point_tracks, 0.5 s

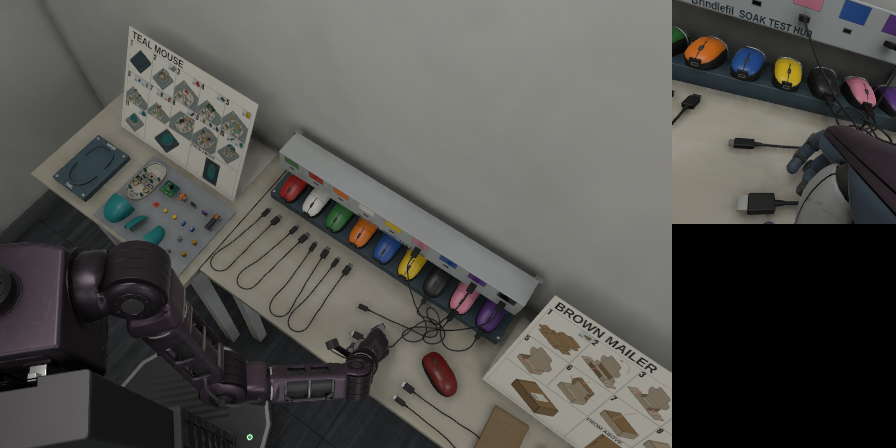R 64 270 1284, -26 10 96, 80 -53 27, 30, tips 13 10 94, 13 69 95, 6 36 61, -8 34 55, -18 33 49. Base. Camera 1293, 2 -43 -90
0: (378.9, 342.4, 1.169)
1: (353.3, 342.7, 1.277)
2: (370.0, 330.3, 1.291)
3: (0.013, 0.010, 0.094)
4: (0.013, 0.069, 0.095)
5: (0.006, 0.036, 0.061)
6: (-0.008, 0.034, 0.055)
7: (-0.018, 0.033, 0.049)
base: (0.000, 0.000, 0.000)

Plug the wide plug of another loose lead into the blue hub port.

0: (382.2, 339.5, 1.163)
1: (357.6, 343.1, 1.271)
2: (372.8, 329.8, 1.285)
3: (0.013, 0.013, 0.091)
4: (0.013, 0.064, 0.091)
5: (0.006, 0.037, 0.062)
6: (-0.008, 0.034, 0.056)
7: (-0.018, 0.033, 0.050)
